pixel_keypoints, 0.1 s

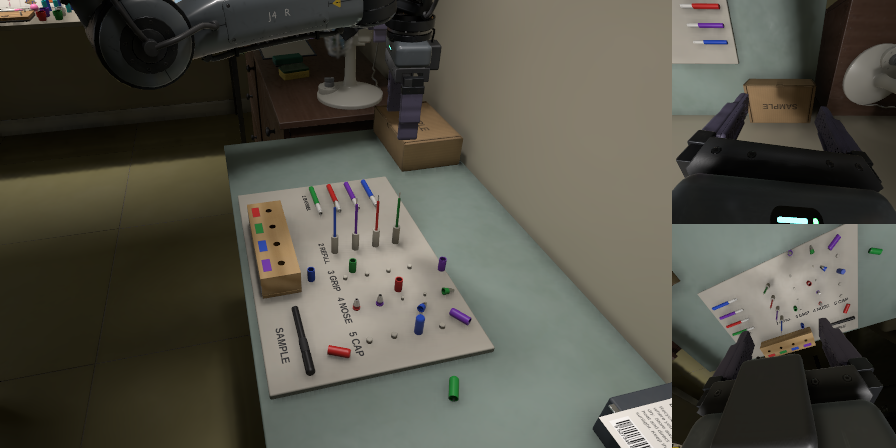R 103 -169 765, 0 80 60, 7 60 -80, 94. L 95 -453 1134, 0 80 60, -7 -60 80, 94. Base. Camera 1409, 0 -80 -60

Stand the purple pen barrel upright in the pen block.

R571222500 L542134500 B506492512
